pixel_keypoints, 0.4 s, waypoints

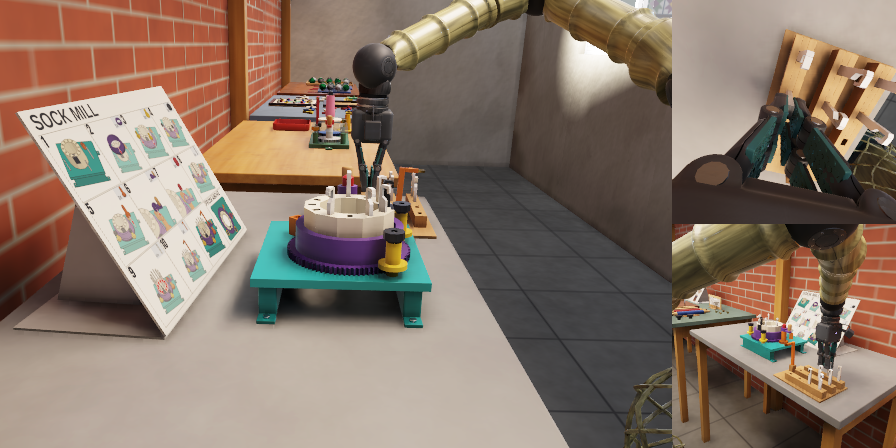R 68 -89 1198, -3 95 30, 100 4 0, 5. Base. Camera 346, 3 -95 -30

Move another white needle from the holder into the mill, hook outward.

R534315482528404483536404483 B500500500
